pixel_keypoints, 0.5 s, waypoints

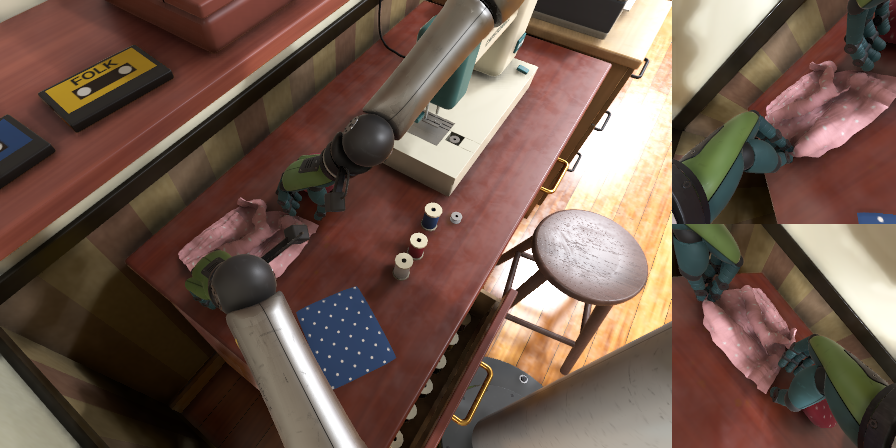R -57 -23 742, 1 56 83, -95 -24 17, 33, tips 15 23 125, 21 71 125, 4 71 125, -12 71 122, -27 74 109. L -169 113 674, 2 56 83, 74 55 -39, 0, tips 13 -40 125, 22 -50 125, 5 -50 126, -13 -47 122, -28 -49 109. Camera 648, -2 -55 -83

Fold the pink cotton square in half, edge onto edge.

R465435521485501517456489520t500500500i500500500m500501500r499500500l500500500 L380546500403605500396593500t508455473i496524487m500512493r500500500l500500500
